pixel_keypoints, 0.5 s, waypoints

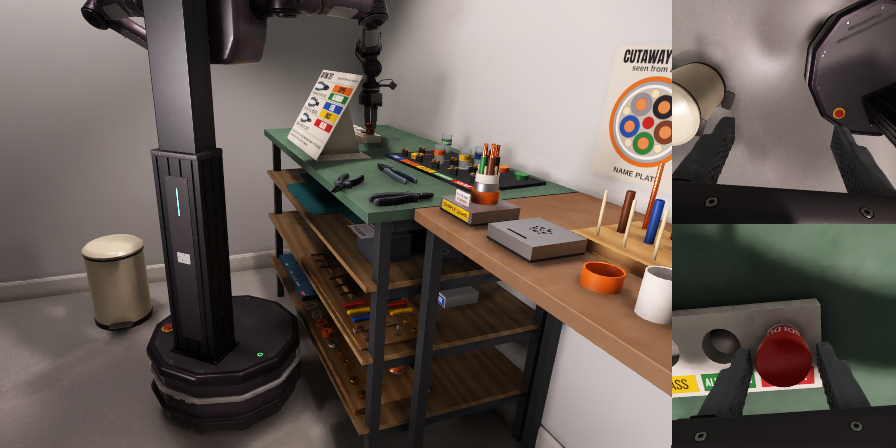R 134 -388 1806, 0 93 36, 33 34 -88, 50. L -546 -322 1715, -2 94 35, 60 29 -74, 75. Base. Camera 1187, 2 -94 -35

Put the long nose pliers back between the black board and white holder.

R535282490531329490538332490 L349319500357372500348366500 B500500500
